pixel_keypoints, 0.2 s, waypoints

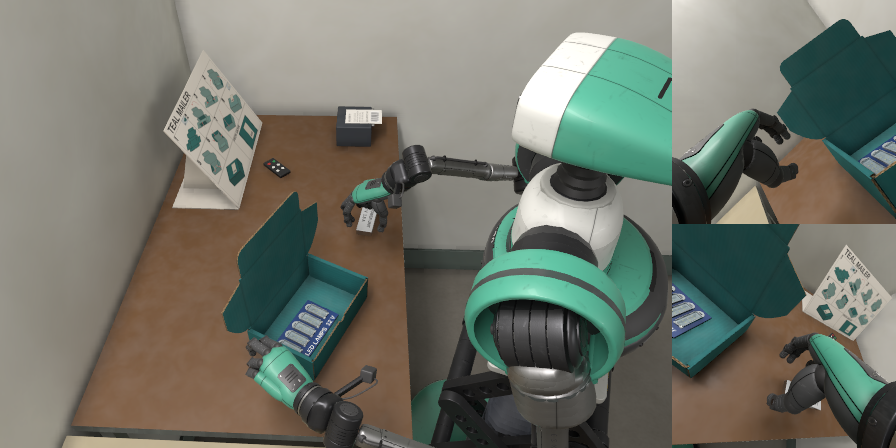R 72 -1 1278, 2 72 70, -94 -23 26, 60, tips 15 10 125, 24 86 125, 6 85 125, -10 40 66, -21 39 60. L -133 258 1003, -51 15 85, 53 83 17, 39, tips 15 -20 124, 24 -74 125, 7 -74 126, -10 -40 66, -21 -39 60. Base. Camera 1028, -2 -71 -71

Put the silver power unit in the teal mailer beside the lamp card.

R537419529552482527518472526t500496500i500502500m500503500r500500501l500500500 L457710500437721500420684500t500500500r500500500l500500500 B500500500
